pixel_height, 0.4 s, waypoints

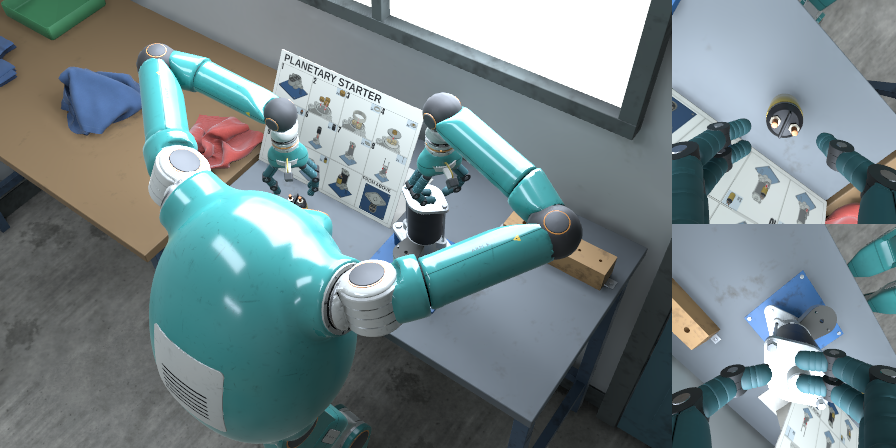R 117 1219 1048, -1 100 0, -95 -1 -30, 19, tips 0 -19 130, 12 17 130, -12 18 131. L -202 1344 1205, 0 100 1, -100 0 -3, 62, tips 0 40 146, 12 -39 147, -12 -39 147. Base. Camera 1465, -6 78 63, 100 8 0

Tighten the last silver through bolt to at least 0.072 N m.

R446198247501397499500t500499500i500500500m500500500 L293187121500500500501t500500500i500500500m500499500 B499500500
